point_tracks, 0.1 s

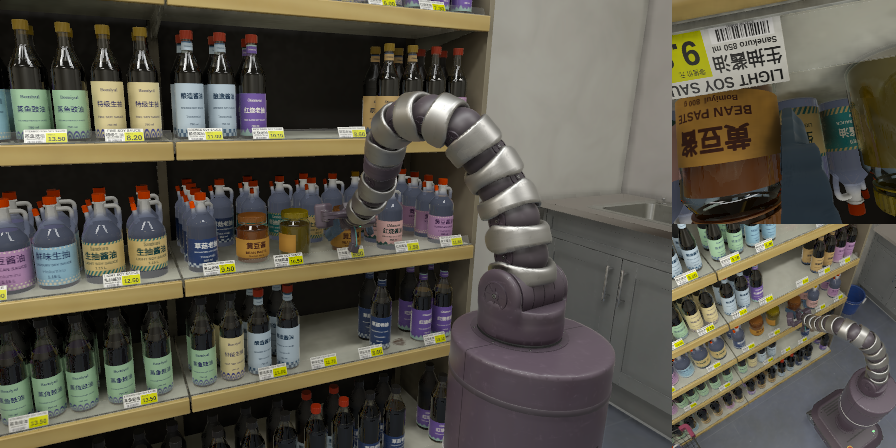R -15 33 1573, -35 30 89, -92 9 -39, 116. Camera 1303, 1 -97 -24
0: (344.1, 221.9, 1.466)
1: (349.9, 231.5, 1.599)
2: (309.7, 235.7, 1.547)

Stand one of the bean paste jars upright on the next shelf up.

0: (343.4, 222.0, 1.475)
1: (349.1, 231.3, 1.609)
2: (309.2, 235.4, 1.556)
